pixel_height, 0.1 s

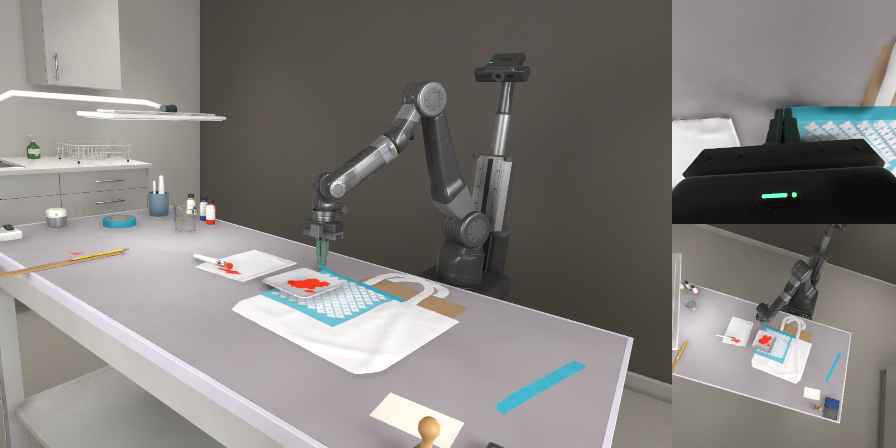R -13 418 1276, 2 100 -5, 83 -4 -55, 2. Camera 450, 2 23 97, 100 -7 0

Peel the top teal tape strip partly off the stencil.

R322258035501500501499
